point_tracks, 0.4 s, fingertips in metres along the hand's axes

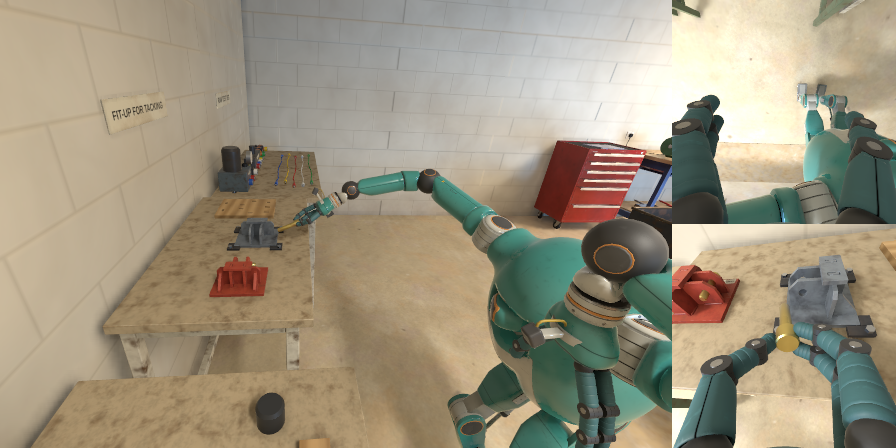R -142 -7 1206, -85 52 1, -21 -35 91, 14, tips 0 -14 145, 12 18 146, -12 16 145. L 309 241 451, -5 90 43, -11 -43 89, 126, tips 0 75 145, 12 -74 147, -12 -74 147. Base. Camera 619, 5 -90 -43
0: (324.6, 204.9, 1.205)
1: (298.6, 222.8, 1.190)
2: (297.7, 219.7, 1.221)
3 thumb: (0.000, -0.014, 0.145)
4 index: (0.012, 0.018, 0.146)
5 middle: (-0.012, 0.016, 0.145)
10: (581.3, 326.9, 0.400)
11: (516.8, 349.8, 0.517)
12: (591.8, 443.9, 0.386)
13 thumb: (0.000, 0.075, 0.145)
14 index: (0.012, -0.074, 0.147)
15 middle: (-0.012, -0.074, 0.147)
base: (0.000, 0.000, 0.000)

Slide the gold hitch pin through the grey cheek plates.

0: (323.4, 215.6, 1.219)
1: (293.7, 225.0, 1.212)
2: (293.9, 222.8, 1.231)
3 thumb: (0.000, 0.014, 0.129)
4 index: (0.012, -0.009, 0.133)
5 middle: (-0.012, -0.008, 0.134)
10: (581.5, 327.0, 0.400)
11: (516.9, 349.9, 0.516)
12: (592.0, 444.1, 0.386)
